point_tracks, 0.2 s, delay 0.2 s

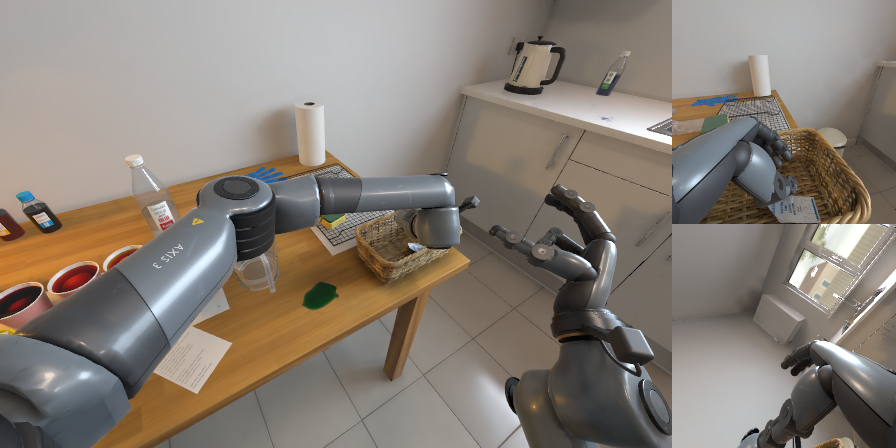R 273 -11 390, -47 -68 56, 87 -48 14, 88, tips 17 -6 124, 28 98 124, 6 99 125, -13 40 67. L 222 8 725, 43 38 82, 57 59 -58, 22, tips 17 -27 123, 25 -66 125, 6 -66 124, -13 -40 64. Camera 547, 0 -77 -64
0: (619.2, 284.1, 0.323)
1: (499.8, 233.6, 0.382)
2: (559.1, 196.9, 0.397)
3: (0.017, -0.006, 0.124)
4: (0.028, 0.098, 0.124)
5: (0.006, 0.099, 0.125)
6: (-0.013, 0.040, 0.067)
10: (410.5, 206.2, 0.627)
11: (426.4, 230.9, 0.713)
12: (414.3, 221.3, 0.738)
13: (0.017, -0.027, 0.123)
14: (0.025, -0.066, 0.125)
15: (0.006, -0.066, 0.124)
16: (-0.013, -0.040, 0.064)

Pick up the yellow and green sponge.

0: (619.3, 284.2, 0.322)
1: (504.0, 231.1, 0.382)
2: (555.2, 199.3, 0.396)
3: (0.017, 0.001, 0.125)
4: (0.028, 0.095, 0.126)
5: (0.006, 0.095, 0.125)
6: (-0.013, 0.040, 0.065)
10: (414.3, 170.9, 0.565)
11: (432.4, 203.3, 0.649)
12: (416.0, 192.0, 0.678)
13: (0.017, -0.023, 0.123)
14: (0.026, -0.071, 0.124)
15: (0.006, -0.071, 0.124)
16: (-0.013, -0.040, 0.066)
